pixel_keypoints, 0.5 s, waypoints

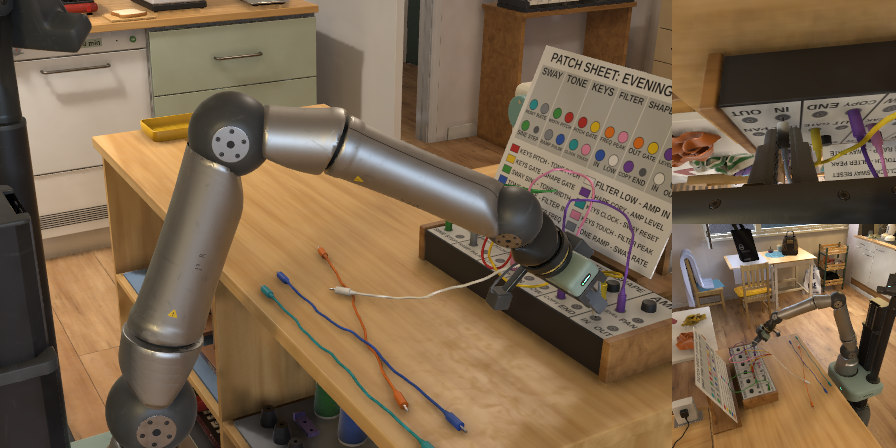R 358 107 1261, 62 52 59, -48 -34 81, 10. Base. Camera 677, 0 -92 -39

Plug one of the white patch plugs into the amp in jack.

R711566505757634509747624502 B500500500
